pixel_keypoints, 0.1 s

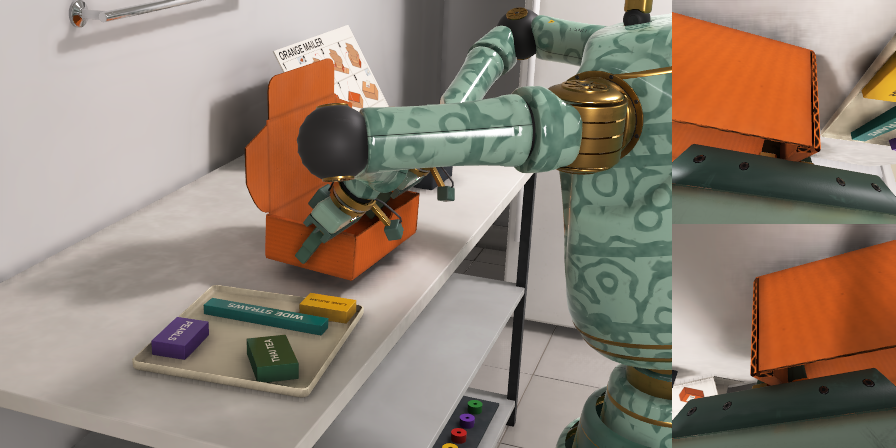R 70 -26 1762, -53 66 54, -47 30 -83, 9. L -47 46 1564, -52 66 54, -48 30 -83, 9. Base. Camera 632, 1 -94 -34

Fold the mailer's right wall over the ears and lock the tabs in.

R575409502540474500535480503 L510466501467544503474538499 B500499500
